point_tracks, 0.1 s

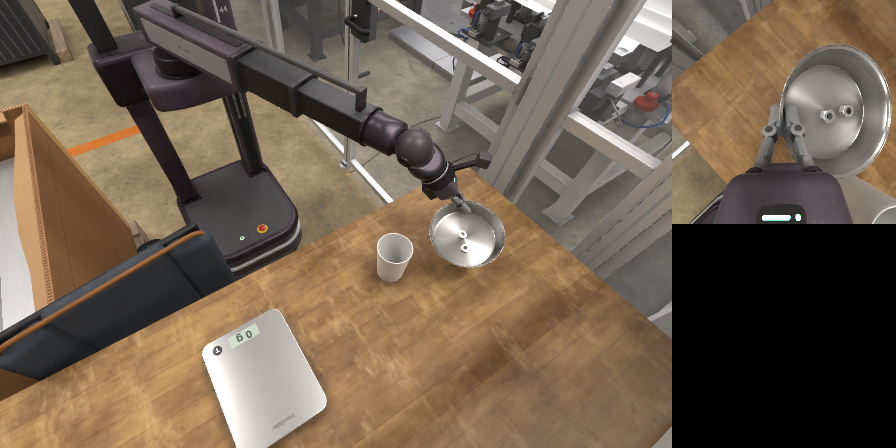R 283 -37 762, 68 56 48, -16 75 -64, 3. Camera 1559, -1 -58 -81
0: (434.4, 171.8, 0.705)
1: (463.7, 202.6, 0.769)
2: (464.5, 210.0, 0.755)

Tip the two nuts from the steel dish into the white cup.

0: (424.9, 168.9, 0.705)
1: (458.2, 195.1, 0.769)
2: (458.4, 202.3, 0.758)
